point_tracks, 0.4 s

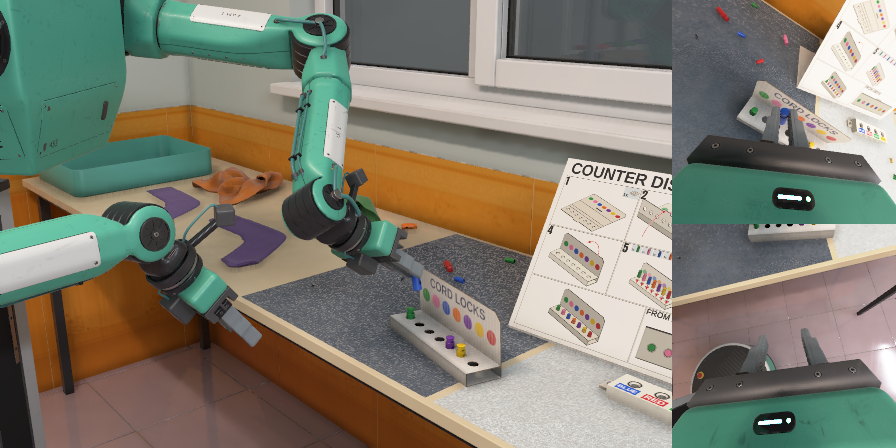R -130 140 1052, 52 63 58, 59 23 -77, 49. L 117 71 1226, 71 44 54, 63 -8 -77, 13. Camera 552, -2 -96 -29
0: (182.4, 274.5, 0.982)
1: (226.3, 318.9, 1.078)
2: (251.8, 335.9, 1.025)
10: (356.0, 235.3, 1.161)
11: (417.0, 268.1, 1.213)
12: (402.2, 268.9, 1.239)

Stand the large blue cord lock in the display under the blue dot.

0: (182.5, 274.6, 0.983)
1: (226.3, 319.1, 1.079)
2: (251.9, 336.0, 1.025)
10: (355.8, 269.2, 1.160)
11: (419.6, 301.5, 1.205)
12: (409.8, 295.3, 1.231)
